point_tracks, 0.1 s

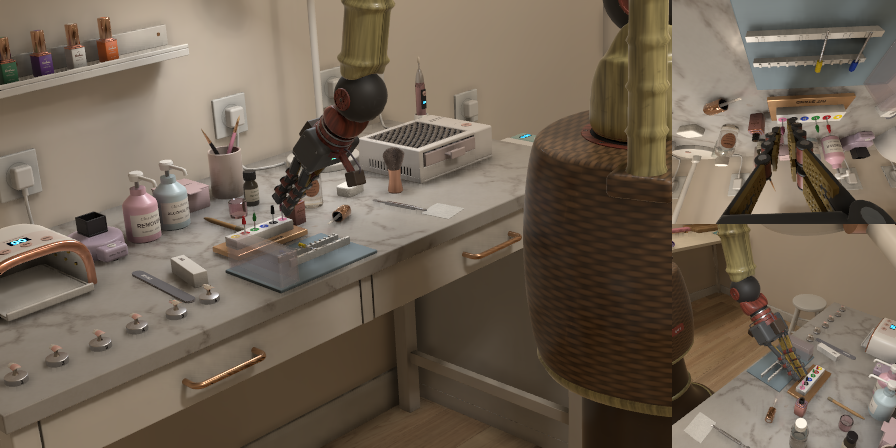R -79 -44 1922, -42 55 72, -72 27 -64, 11. Camera 676, -7 -94 -34
0: (317.6, 155.5, 1.836)
1: (295.4, 195.0, 1.932)
2: (282.1, 199.6, 1.913)

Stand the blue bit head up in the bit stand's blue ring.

0: (313.8, 139.8, 1.844)
1: (294.6, 190.1, 1.927)
2: (281.6, 193.7, 1.907)
